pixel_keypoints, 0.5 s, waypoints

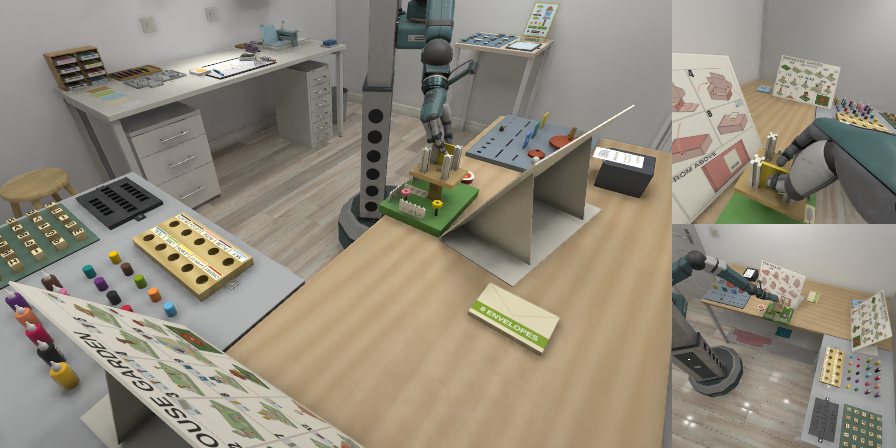R 269 -194 874, 38 89 26, -66 46 -59, 7, tips 16 31 125, 16 62 126, 6 43 72. Base. Camera 1357, -2 -79 -62

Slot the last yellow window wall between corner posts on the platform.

R599291487617360492611366486t500500500i500501500m500500502 B500500500
